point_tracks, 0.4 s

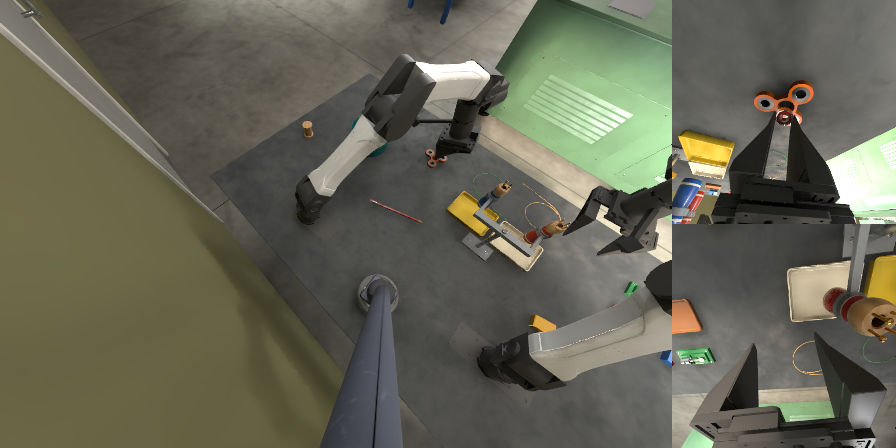R 586 43 527, -4 45 89, -75 -60 27, 75. L 342 -236 746, 20 51 84, 54 -77 34, 21. Camera 622, 0 -40 -92
0: (649.9, 217.1, 0.420)
1: (605.8, 254.2, 0.514)
2: (563.3, 229.0, 0.540)
10: (445.3, 120.1, 0.646)
11: (440.1, 148.2, 0.753)
12: (435.4, 156.4, 0.739)

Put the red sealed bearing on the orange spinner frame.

0: (649.8, 217.1, 0.420)
1: (605.7, 254.2, 0.514)
2: (563.2, 229.0, 0.540)
10: (445.6, 120.4, 0.648)
11: (440.0, 149.2, 0.753)
12: (436.5, 155.4, 0.743)
